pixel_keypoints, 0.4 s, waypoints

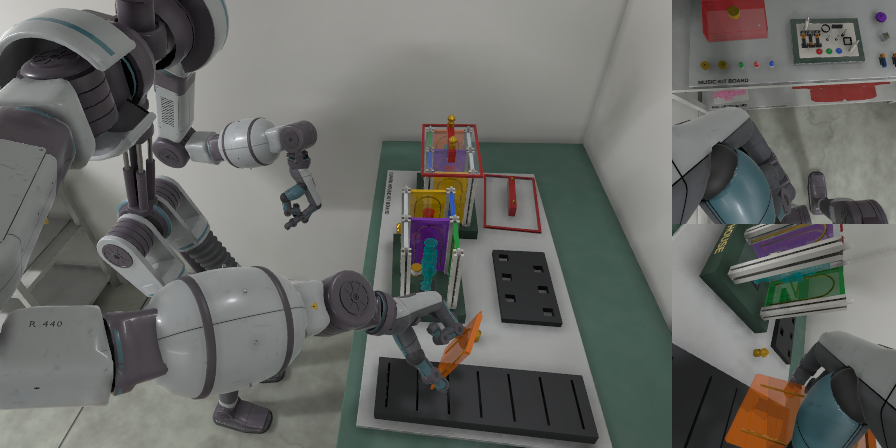R 194 224 765, 62 77 14, 56 -57 60, 48, tips 22 9 153, 22 100 154, 8 56 79. L -138 -2 1333, -58 80 15, -76 -46 -46, 0, tips 30 -55 100, 26 -60 154, 8 -54 93. Base. Camera 1635, -7 -75 -65

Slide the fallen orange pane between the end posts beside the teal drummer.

R562640502612727495621688487t501524498i502481499m500500500 L475448500t500500500i500501500m500500500 B500500500
